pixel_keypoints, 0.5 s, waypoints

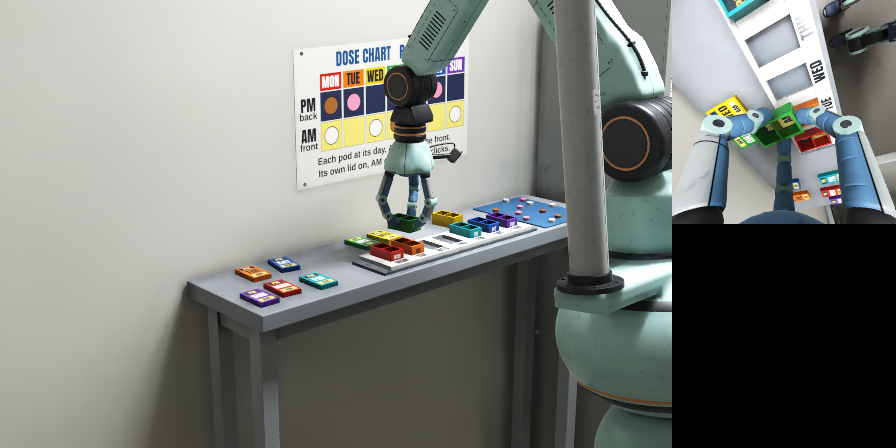R 136 -11 1836, 1 96 28, -26 28 -93, 33, tips 0 -24 146, 20 12 145, -22 13 146. Base. Camera 1416, -2 -96 -28

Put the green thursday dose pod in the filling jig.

R613398515614486511609494519t500510496i490494496m512491495 B500500500
